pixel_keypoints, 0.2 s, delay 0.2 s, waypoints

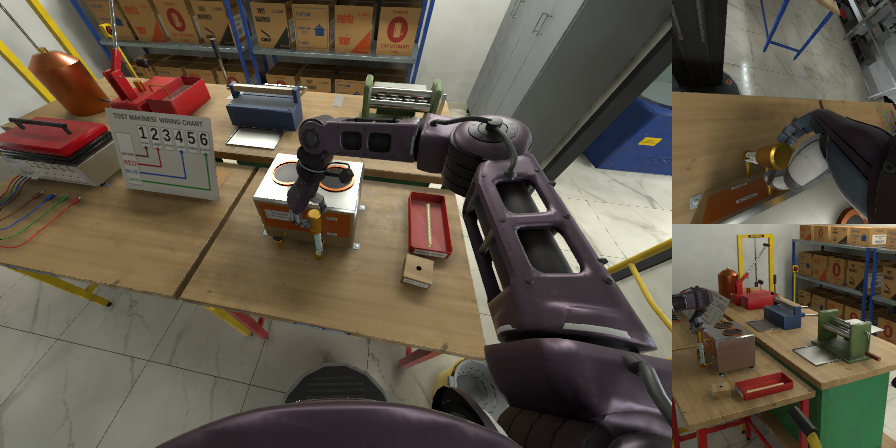R -55 -19 552, 25 45 86, -79 60 -8, 40, tips 12 13 105, 20 65 105, 6 65 105, -9 34 56, -18 32 50. Base. Camera 651, 0 -61 -79

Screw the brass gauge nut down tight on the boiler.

R471453477478472511476502489t501505500i500497500m500497500r500500500l501500499 B500500500
